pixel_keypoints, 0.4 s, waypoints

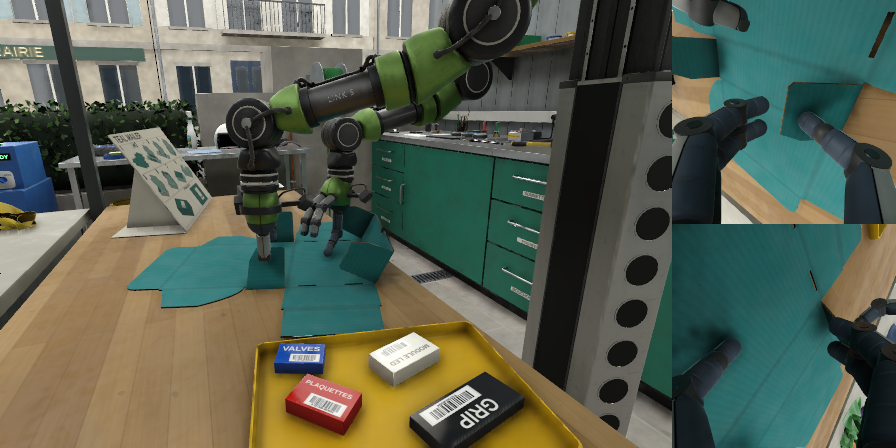R -34 34 797, -32 87 -38, -35 -48 -80, 78, tips 0 -48 145, 12 47 147, -12 47 147. L -131 39 711, -8 60 80, 10 80 -59, 27, tips 0 22 145, 12 -22 146, -12 -22 146. Base. Camera 316, -2 -96 -29

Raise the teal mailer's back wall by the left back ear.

R502459509495548520473509493t500472495i500501500m500501500 L420457483427546464428526460t500492500i500508500m500506500
